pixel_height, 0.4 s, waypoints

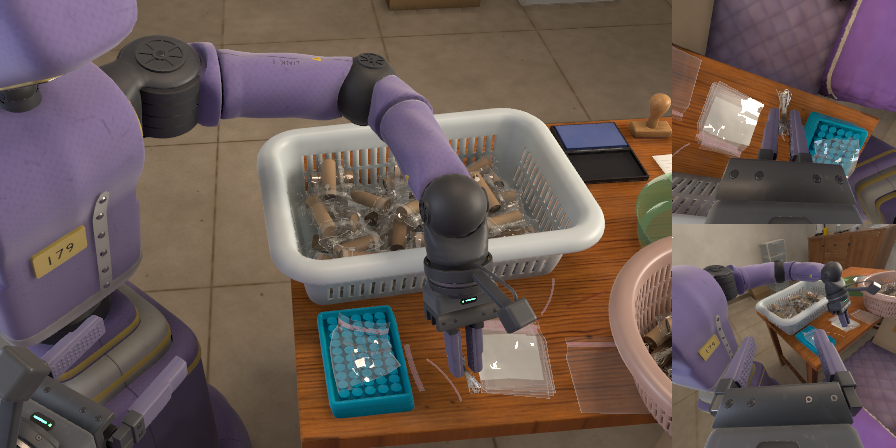R -156 440 318, 46 7 88, 88 5 -47, 68. L 139 636 449, 12 90 -41, -95 -1 -30, 11. Camera 707, 0 69 72, 100 0 0

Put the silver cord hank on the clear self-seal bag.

R129353267500500500500 L432348083500446499489
